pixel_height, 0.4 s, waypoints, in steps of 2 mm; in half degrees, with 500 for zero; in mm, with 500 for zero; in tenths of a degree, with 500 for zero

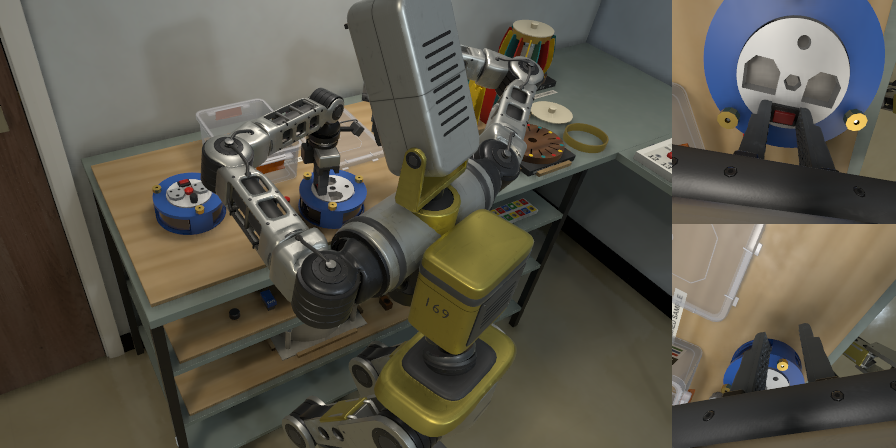R 164 719 1158, 0 100 0, 96 0 -29, 30. L 21 802 1031, 0 100 1, 29 1 -96, 26. Base. Camera 1705, 5 66 75, 100 -7 0

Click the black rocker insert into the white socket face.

R382127492500500500500 L319190443499500500474 B500500500
